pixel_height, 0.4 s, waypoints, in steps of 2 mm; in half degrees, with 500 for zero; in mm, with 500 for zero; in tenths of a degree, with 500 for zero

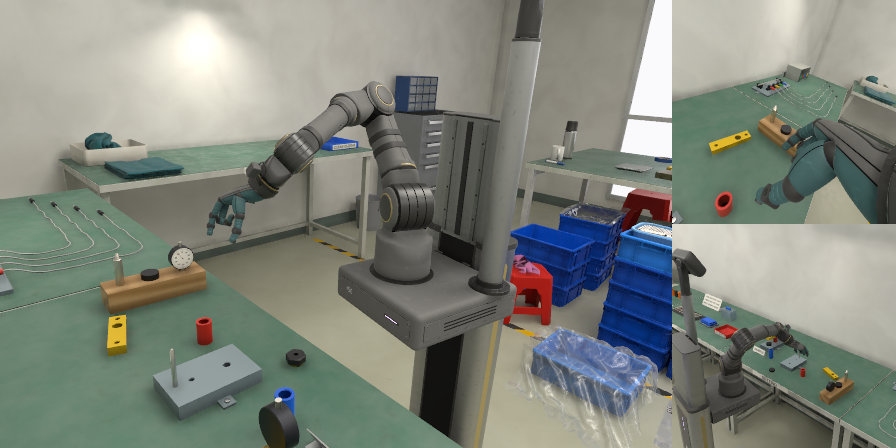R -217 322 876, -27 87 -40, -79 3 62, 39, tips 12 4 105, 12 74 106, 5 36 62. Base. Camera 1324, 1 32 95, 100 -3 0

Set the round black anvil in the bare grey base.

R168246465512516492500t500500500i500500500m500500500 B500500500
